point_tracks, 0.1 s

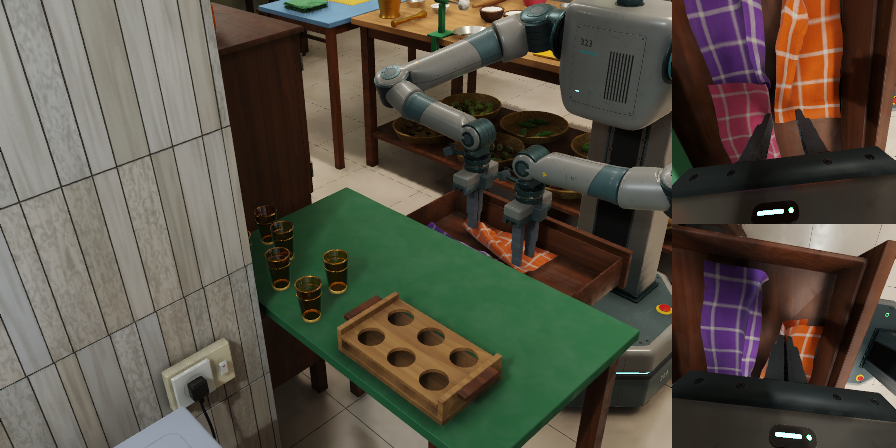R 374 -5 1812, 7 85 52, 76 -38 52, 3. L 467 80 1665, 7 85 52, 76 -38 53, 42. Base. Camera 1648, -7 -85 -52
0: (474.6, 182.3, 1.750)
1: (470.1, 222.8, 1.806)
2: (475.5, 219.6, 1.818)
10: (526.1, 213.9, 1.603)
11: (529.5, 250.2, 1.682)
12: (514.5, 260.2, 1.649)
base: (0.000, 0.000, 0.000)

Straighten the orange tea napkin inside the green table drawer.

0: (474.7, 182.3, 1.749)
1: (470.2, 222.8, 1.806)
2: (475.5, 219.7, 1.818)
10: (525.5, 216.1, 1.606)
11: (529.0, 252.2, 1.685)
12: (514.0, 262.3, 1.652)
